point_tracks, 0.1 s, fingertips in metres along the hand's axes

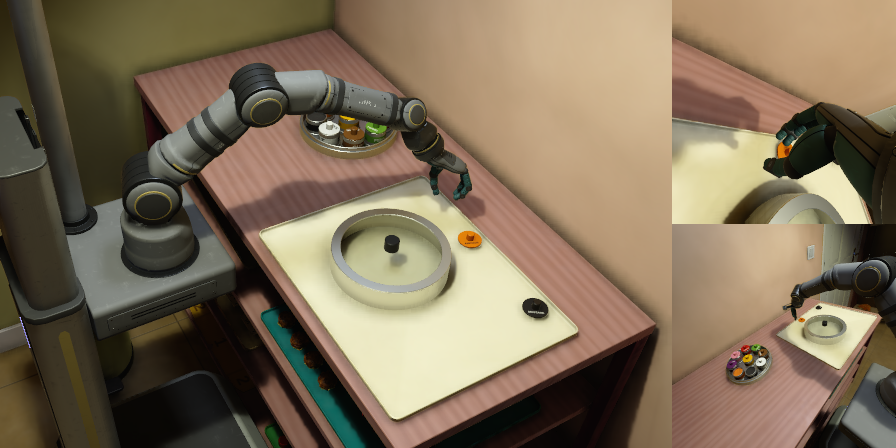R 230 -68 1657, -5 74 67, 99 11 -5, 29, tips 13 19 105, 17 60 106, 4 60 105. Base. Camera 1141, 5 -74 -67
0: (454.5, 144.0, 1.576)
1: (434.0, 189.2, 1.658)
2: (457.4, 191.8, 1.656)
3 thumb: (0.013, 0.019, 0.105)
4 index: (0.017, 0.060, 0.106)
5 middle: (0.004, 0.060, 0.105)
base: (0.000, 0.000, 0.000)

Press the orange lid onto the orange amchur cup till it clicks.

0: (477.1, 163.5, 1.552)
1: (455.5, 208.5, 1.634)
2: (479.1, 211.0, 1.632)
3 thumb: (0.012, 0.018, 0.105)
